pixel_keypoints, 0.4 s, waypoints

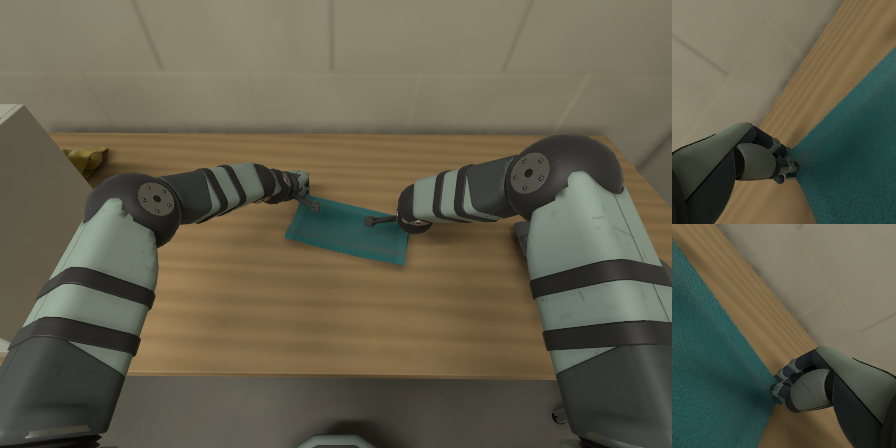R 164 -12 786, 5 50 86, 22 -85 48, 0, tips 14 38 102, 18 48 106, 3 46 104, -10 42 102. L -84 -68 824, 4 49 87, -22 85 -47, 0, tips 14 -38 105, 19 -45 106, 3 -41 105, -10 -38 102. Base. Head 0 50. Camera 637, 0 -64 -77

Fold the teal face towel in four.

R572452521564498519565488518t504530480i498477489m501491496r500500500 L461418520467466518469457517t505461475i496526486m502511493r500500500 E500499
